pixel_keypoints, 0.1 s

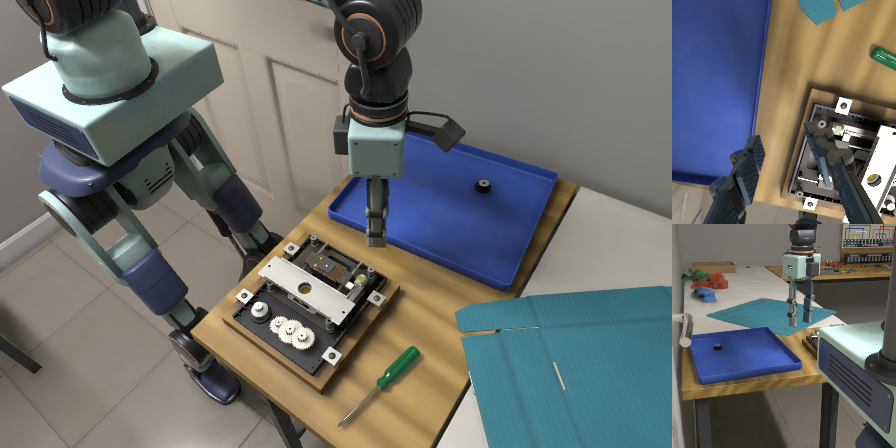R 60 -7 634, 7 65 75, -13 75 -64, 48. Base. Camera 585, -6 -65 -75

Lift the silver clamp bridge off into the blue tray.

R506424462520494466502549469 B500500500
